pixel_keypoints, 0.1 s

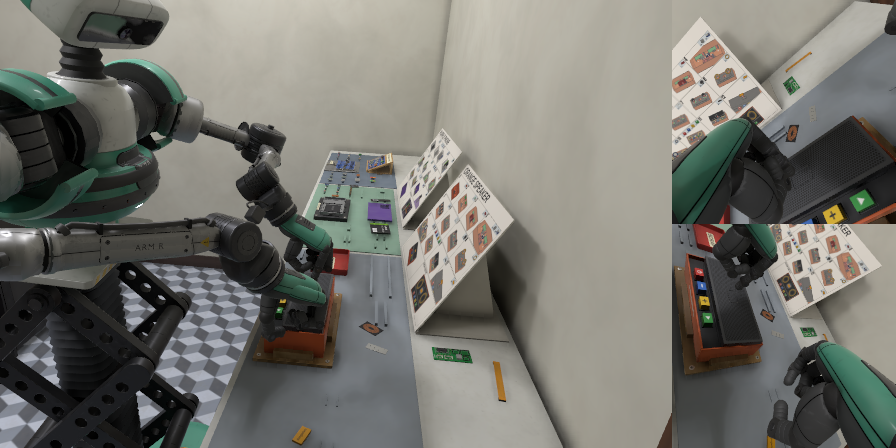R -69 170 692, -6 93 37, 76 -20 61, 10, tips 18 29 107, 18 64 108, 6 44 74, -10 41 66, -21 39 60. L -49 113 896, -3 92 38, -100 -6 7, 0, tips 21 -44 81, 17 -48 125, 6 -44 74, -10 -40 66, -22 -39 60. Base. Camera 1347, 5 -93 -37

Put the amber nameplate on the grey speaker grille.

R456562499445672497463660502t500499499i500501500m500500500r500500500l500500500 L475499505470581505480582505t500500500i499499500m500500500r500500500l500500500 B500500500
